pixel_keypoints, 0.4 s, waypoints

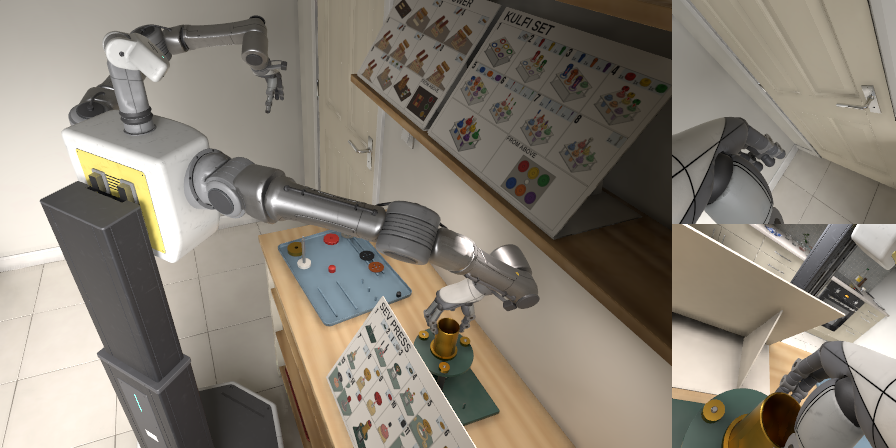R 284 262 1165, -1 81 58, -100 -6 7, 48, tips 13 18 134, 26 82 135, 7 82 135, -11 44 63. L -209 -414 1573, -1 81 59, -16 58 -80, 104, tips 9 10 133, 25 -112 135, 6 -113 135, -11 -113 131. Base. Camera 1083, 1 -81 -59

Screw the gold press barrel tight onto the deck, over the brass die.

R618602498618663486603642513t502526494i499486497m499486496r500501497 L436266500 B500500500
